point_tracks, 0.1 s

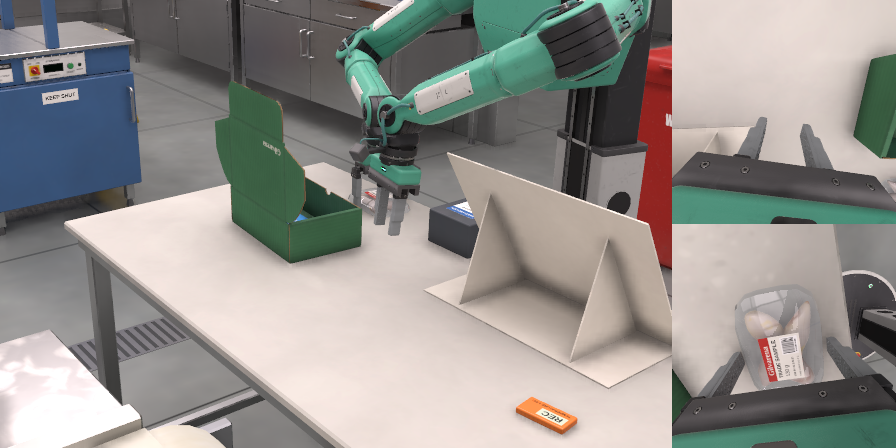R 102 -60 2101, -1 92 38, 87 -18 46, 110. L 95 -1 1677, -12 94 33, -43 -35 83, 45. Base. Camera 759, 1 -93 -38
0: (380.2, 147.9, 2.055)
1: (354.6, 201.9, 2.071)
2: (402.0, 192.7, 2.131)
10: (395.4, 160.7, 1.637)
11: (377.8, 216.6, 1.704)
12: (394.6, 228.9, 1.650)
base: (0.000, 0.000, 0.000)

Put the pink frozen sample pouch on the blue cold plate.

0: (380.2, 150.0, 2.057)
1: (354.6, 203.9, 2.073)
2: (402.0, 194.7, 2.133)
10: (395.5, 160.8, 1.637)
11: (377.8, 216.6, 1.704)
12: (394.6, 229.0, 1.650)
